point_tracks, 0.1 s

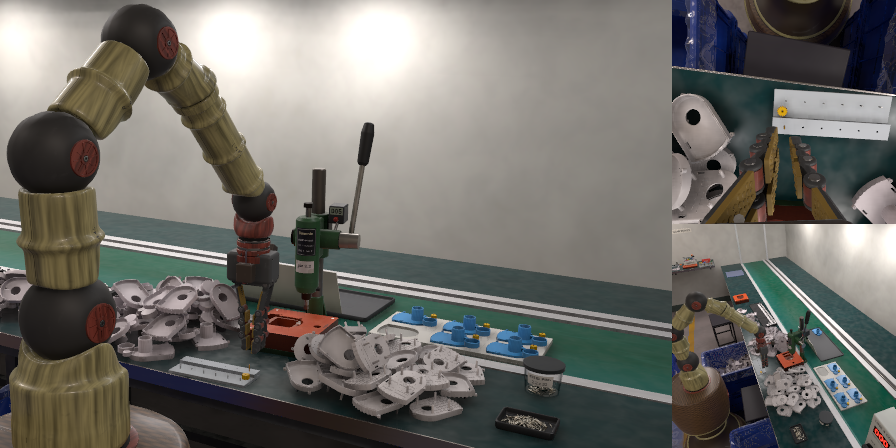R -164 227 1501, -3 98 19, -96 -9 27, 13. Base. Camera 596, 3 -98 -20
0: (252.0, 279.9, 1.479)
1: (259.0, 340.4, 1.497)
2: (243.3, 338.2, 1.505)
base: (0.000, 0.000, 0.000)

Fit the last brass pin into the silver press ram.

0: (251.1, 281.2, 1.478)
1: (257.7, 341.8, 1.495)
2: (242.0, 339.5, 1.504)
